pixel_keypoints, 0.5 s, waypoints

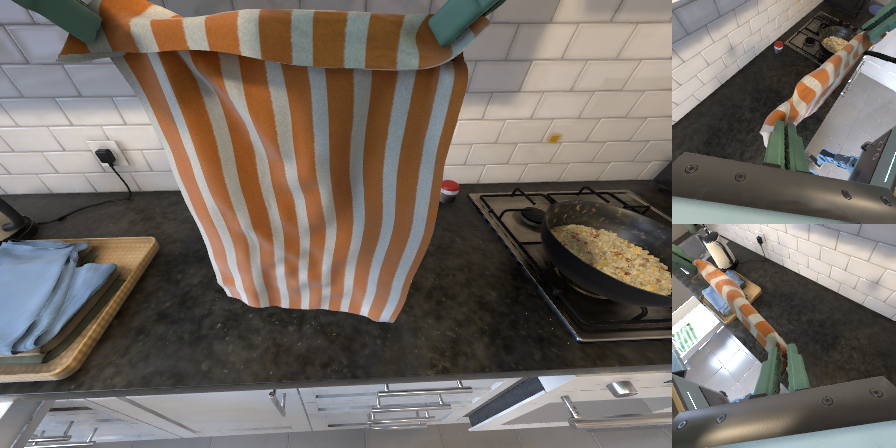R 85 -144 173, -57 26 78, 59 -54 61, 10. L -186 -148 176, 58 26 77, 49 65 -58, 3. Base. Head 0 42. Camera 1410, 0 -74 -67

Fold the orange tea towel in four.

R908044503614196511623194492 L047044503239192509242187494
